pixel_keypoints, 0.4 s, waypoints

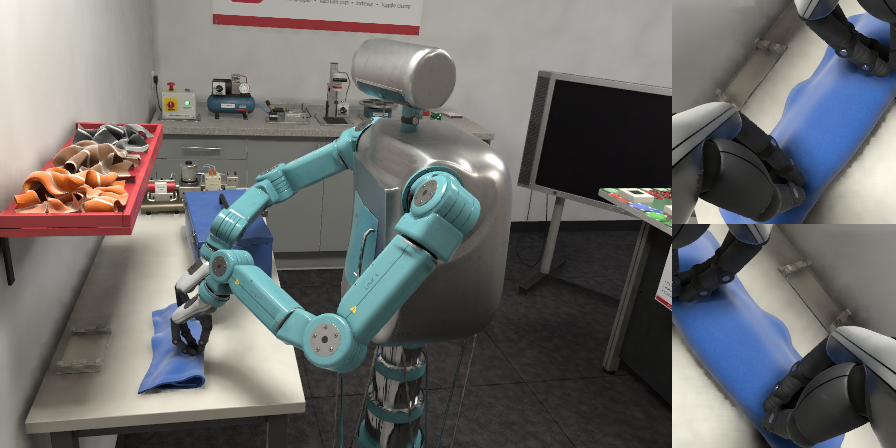R -325 212 1373, 6 91 42, -92 21 -34, 0, tips 14 37 124, 21 49 125, 4 50 124. L -299 264 1248, 6 93 37, 100 -5 -5, 0, tips 14 -39 124, 21 -50 125, 4 -53 125. Base. Camera 768, 6 -93 -37

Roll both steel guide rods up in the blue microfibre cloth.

R361568504376632505364636503t501501500i501510501m500508502 L360612503374685503363685504t501501500i500491501m500495501 B501500500
